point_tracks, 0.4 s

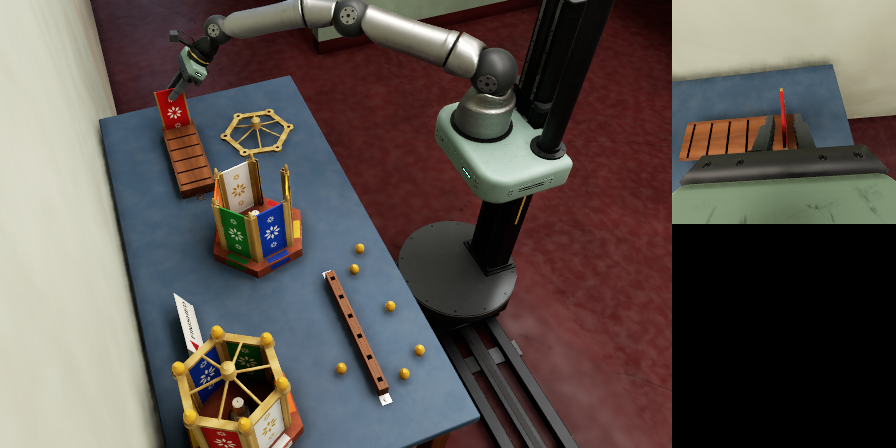R -459 -369 1688, -65 67 37, -36 -69 62, 26. Camera 1202, 0 -64 -76
0: (195.6, 58.6, 1.644)
1: (173.1, 96.1, 1.673)
2: (169.9, 86.9, 1.702)

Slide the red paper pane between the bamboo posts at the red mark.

0: (195.4, 58.6, 1.644)
1: (171.9, 93.4, 1.681)
2: (170.5, 89.4, 1.694)
